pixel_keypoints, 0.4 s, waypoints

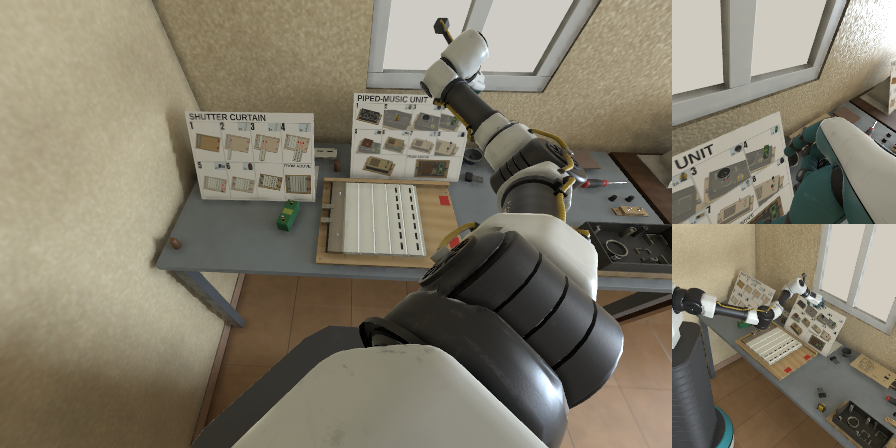R 327 -371 776, -14 21 97, 88 -43 22, 50, tips 15 2 125, 15 91 126, 6 43 75, -10 40 66, -21 39 60. Base. Head -42 54. Camera 1542, 0 -58 -81

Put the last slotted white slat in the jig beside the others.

R638258500601313499622300501t500500500i500500500m500500500r500500500l500500500 B480452586
